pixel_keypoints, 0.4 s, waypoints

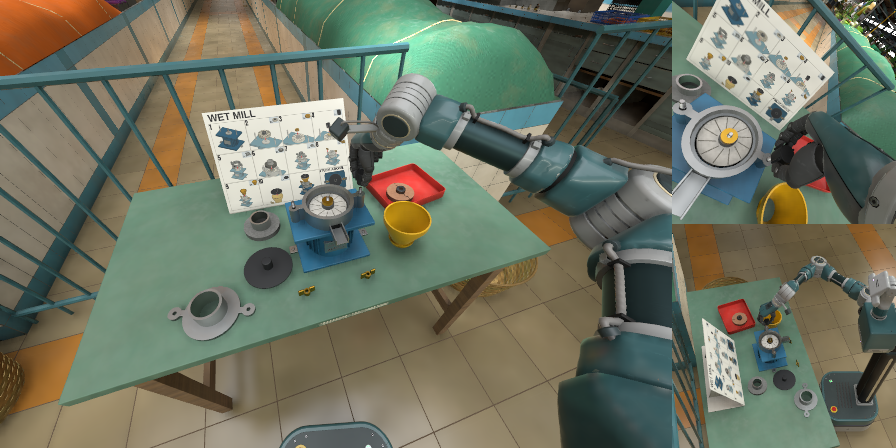R 60 -112 580, 0 68 74, -31 -70 64, 21, tips 15 27 124, 24 63 126, 7 64 125, -10 42 56, -22 42 51. Base. Head -3 47. Camera 569, 0 -67 -74

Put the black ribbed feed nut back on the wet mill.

R491367481494443493490433477t502515496i499492497m499493497r500500500l500500500 B500500500 E500500
